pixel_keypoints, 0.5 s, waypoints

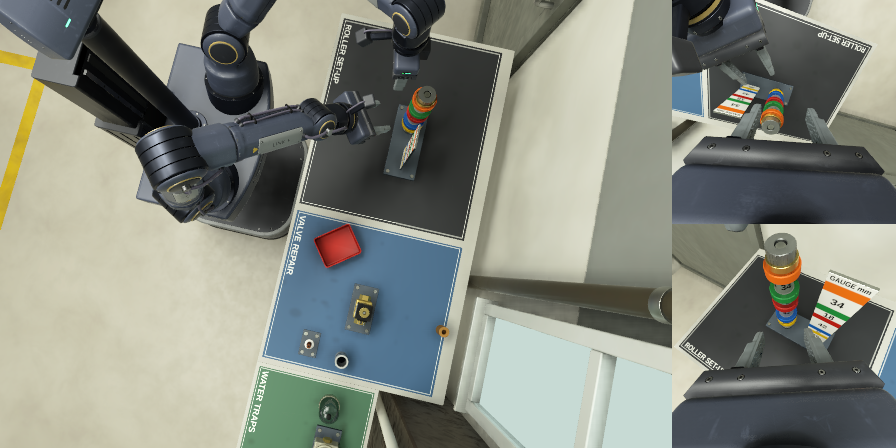R 105 -260 1072, 66 -20 72, 38 92 -8, 56. L 137 -335 957, 0 9 100, 3 -100 9, 64. Base. Camera 1252, 0 -9 -100

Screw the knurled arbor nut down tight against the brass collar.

R511341500 L557218494550233495549288495
